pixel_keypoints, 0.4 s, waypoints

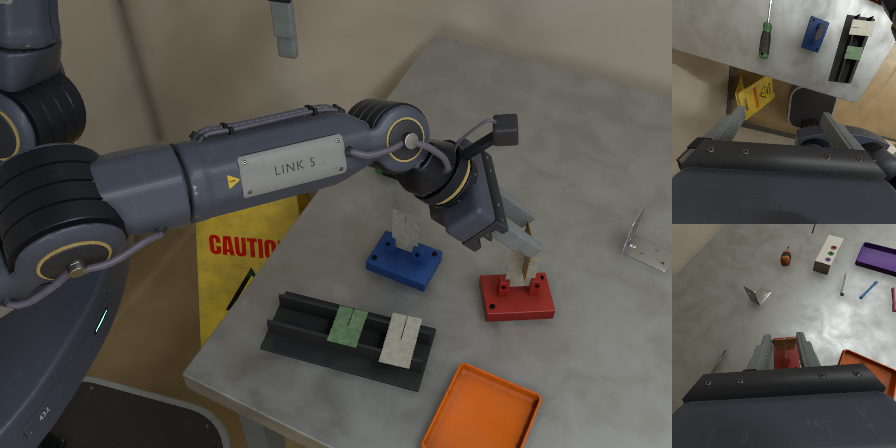R 214 8 860, 75 43 51, 3 75 -67, 35. L -35 -237 861, 4 65 76, -29 73 -62, 110. Camera 1663, -4 -65 -76

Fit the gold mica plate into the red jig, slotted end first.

R616451513683511499688531526 L460094500450238500486145500
